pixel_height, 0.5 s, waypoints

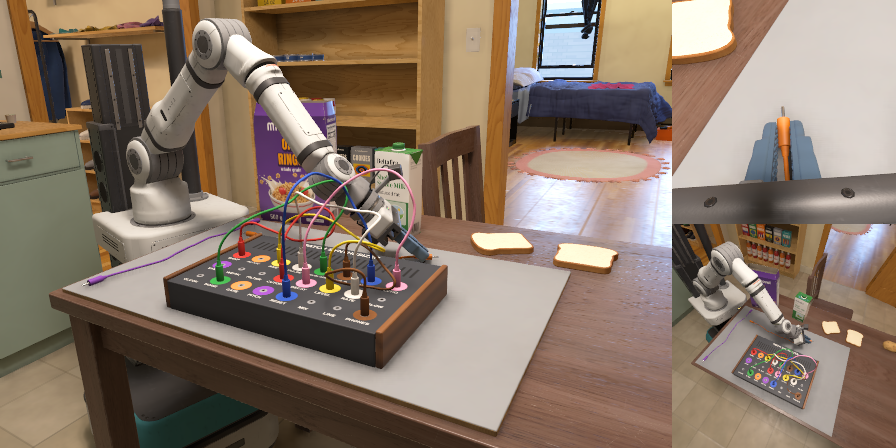R 152 363 948, 74 67 -5, -7 0 -100, 10. Base. Camera 392, -1 30 95, 100 3 0

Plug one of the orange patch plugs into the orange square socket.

R369198144494449528490 B500500500
